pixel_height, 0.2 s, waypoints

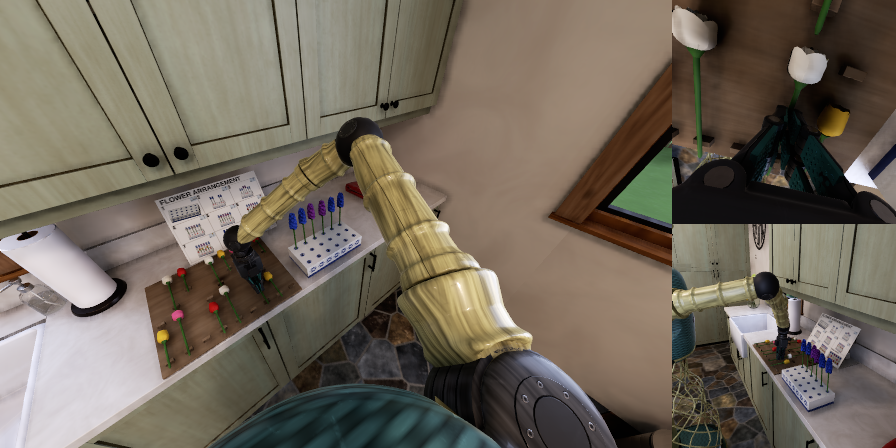R -301 729 508, 7 99 -8, 77 0 63, 5. Base. Camera 769, 0 64 77, 100 0 0

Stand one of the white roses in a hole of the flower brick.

R255280072511500509495 B500500500
